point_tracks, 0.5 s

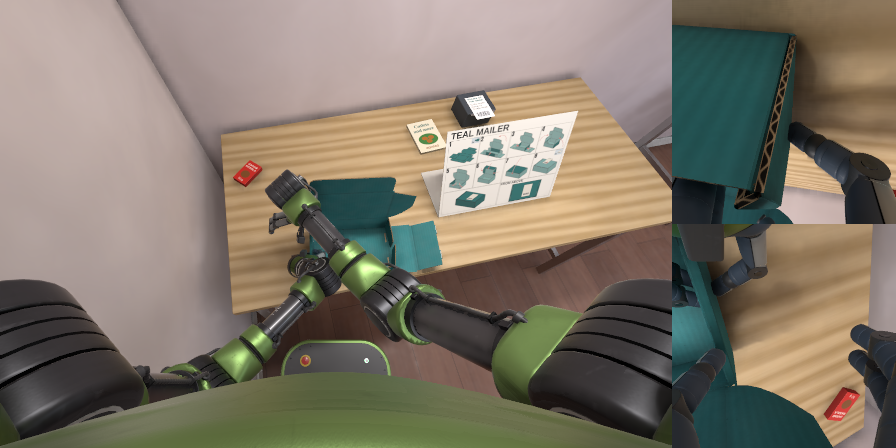R -127 16 926, -36 37 86, -93 -11 -34, 105, tips 0 -59 146, 12 62 147, -12 63 147. L -78 100 989, 11 -14 98, -99 1 11, 5, tips 0 10 142, 12 -12 145, -12 -11 145. Base. Head 0 64. Camera 1747, 0 -44 -90
0: (303.3, 212.1, 0.823)
1: (312.4, 230.5, 0.947)
2: (271.3, 226.0, 0.905)
3: (0.000, -0.059, 0.146)
4: (0.012, 0.062, 0.147)
5: (-0.012, 0.063, 0.147)
10: (302.6, 264.5, 0.871)
11: (306.7, 254.5, 0.991)
12: (314.4, 254.5, 0.988)
13: (0.000, 0.010, 0.142)
14: (0.012, -0.012, 0.145)
15: (-0.012, -0.011, 0.145)
base: (0.000, 0.000, 0.000)
head: (-0.001, 1.117)

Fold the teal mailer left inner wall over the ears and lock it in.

0: (300.5, 211.4, 0.819)
1: (310.7, 230.2, 0.944)
2: (267.7, 225.4, 0.899)
3: (0.000, -0.063, 0.145)
4: (0.012, 0.063, 0.147)
10: (302.6, 264.5, 0.873)
11: (307.5, 254.6, 0.992)
12: (313.7, 254.6, 0.990)
13: (0.000, 0.003, 0.139)
14: (0.012, -0.006, 0.143)
15: (-0.012, -0.004, 0.143)
